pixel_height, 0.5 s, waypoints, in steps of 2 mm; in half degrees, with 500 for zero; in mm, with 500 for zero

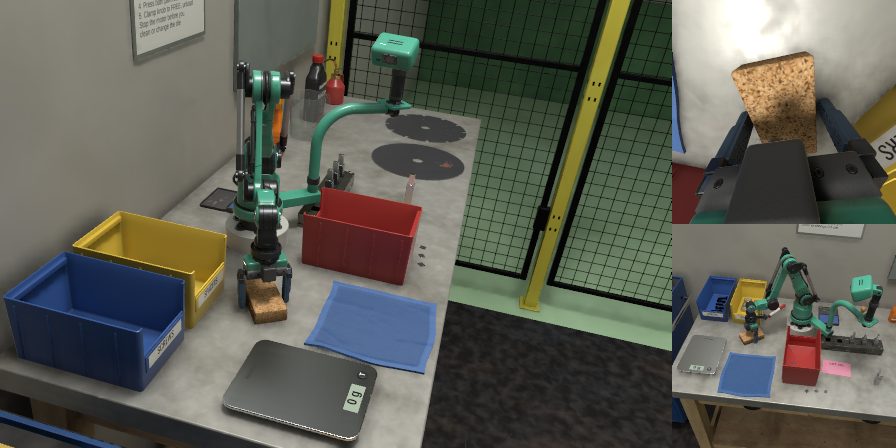R -74 697 974, 0 100 0, -94 0 -35, 75. Camera 1595, 4 47 88, 100 -10 0

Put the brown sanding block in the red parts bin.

R263291456500500500476
